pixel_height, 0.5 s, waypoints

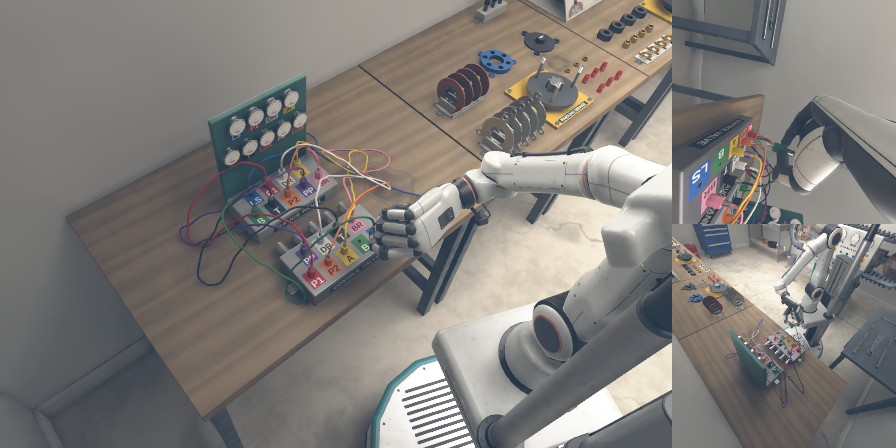R 113 898 612, -87 43 24, -31 -11 -94, 1, tips 24 49 155, 26 80 156, 9 64 89, -15 60 80, -31 59 72. Base. Camera 1059, 4 82 57, 100 -5 0

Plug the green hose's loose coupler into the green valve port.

R357222123511495513499t504526486i505477487m500500500r500500500l501500500 B500500500
